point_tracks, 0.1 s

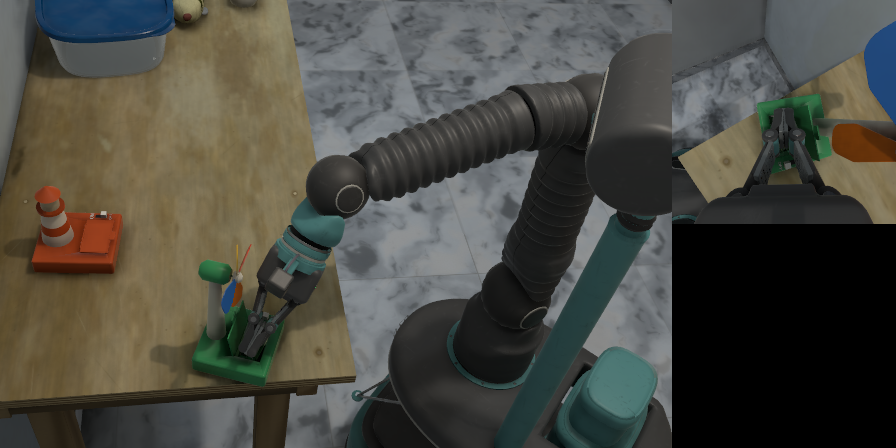R -109 153 971, -48 85 22, -87 -49 0, 0. Camera 867, 10 -68 -72
0: (294.2, 263.4, 0.945)
1: (257.7, 345.1, 0.971)
2: (244.2, 337.5, 0.971)

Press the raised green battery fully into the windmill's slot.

0: (294.2, 268.5, 0.955)
1: (258.7, 349.2, 0.982)
2: (245.4, 341.8, 0.982)
